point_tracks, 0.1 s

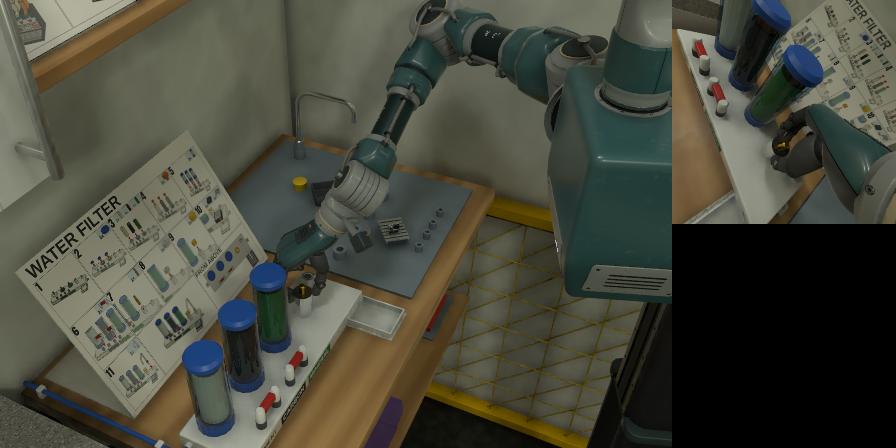R -59 116 1238, 1 77 63, -98 13 -13, 30, tips 15 24 125, 24 69 126, 6 69 125, -10 40 66, -21 39 59. Base. Camera 962, -2 -77 -64
0: (297.8, 237.3, 1.162)
1: (315.3, 287.9, 1.241)
2: (286.9, 291.9, 1.234)
3: (0.015, 0.024, 0.125)
4: (0.024, 0.069, 0.126)
5: (0.006, 0.069, 0.125)
6: (-0.010, 0.040, 0.066)
7: (-0.021, 0.039, 0.059)
base: (0.000, 0.000, 0.000)

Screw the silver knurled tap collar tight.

0: (297.7, 237.0, 1.162)
1: (314.8, 288.3, 1.239)
2: (287.3, 291.0, 1.235)
3: (0.015, 0.025, 0.125)
4: (0.024, 0.067, 0.126)
5: (0.007, 0.069, 0.125)
6: (-0.010, 0.040, 0.065)
